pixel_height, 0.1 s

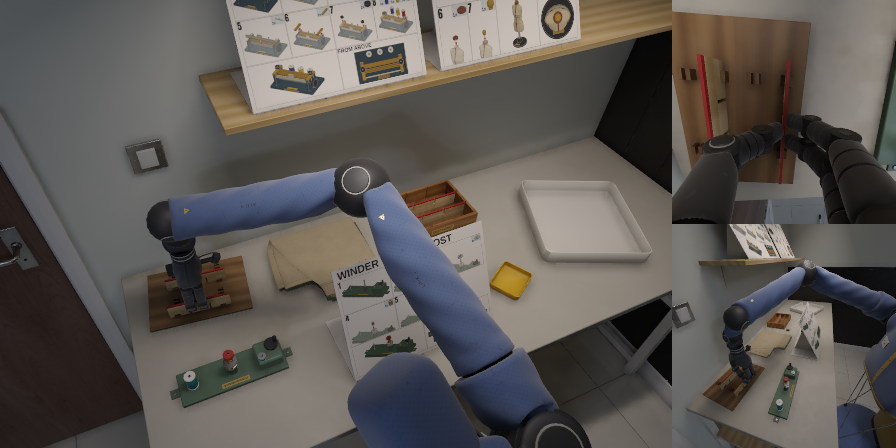R -372 1122 817, 0 100 -1, 29 -1 -96, 0, tips 0 -11 176, 15 9 177, -15 9 178. Base. Camera 1184, 0 71 70, 100 0 0

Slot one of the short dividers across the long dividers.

R195294080500500500500t500528484i500478489m500476488
